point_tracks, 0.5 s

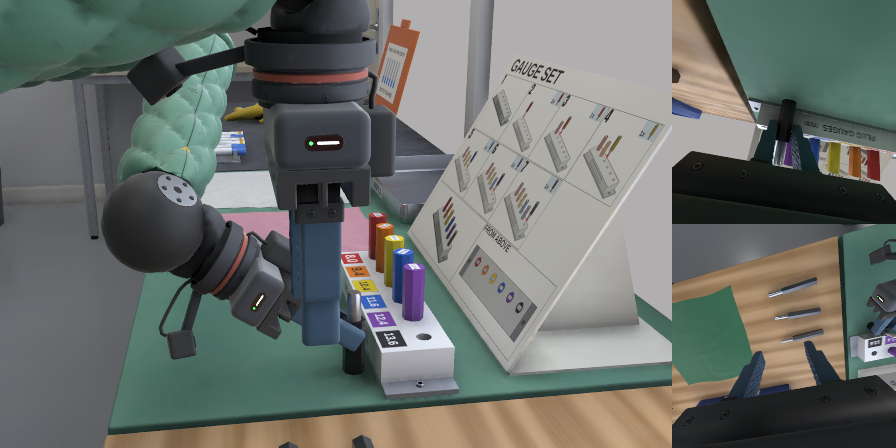R -13 45 444, 0 95 31, -14 -31 94, 55. L 10 101 714, 81 49 33, -19 -31 93, 20. Base. Camera 362, 0 -95 -31
0: (309.8, 96.4, 0.406)
1: (320.7, 325.7, 0.408)
2: (305.9, 274.4, 0.479)
10: (239.1, 269.2, 0.675)
11: (340.8, 319.3, 0.733)
12: (349.4, 337.8, 0.695)
base: (0.000, 0.000, 0.000)

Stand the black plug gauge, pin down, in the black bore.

0: (310.0, 96.7, 0.406)
1: (320.9, 326.0, 0.408)
2: (306.1, 274.7, 0.479)
10: (235.0, 244.0, 0.672)
11: (331.2, 310.6, 0.723)
12: (335.5, 319.8, 0.703)
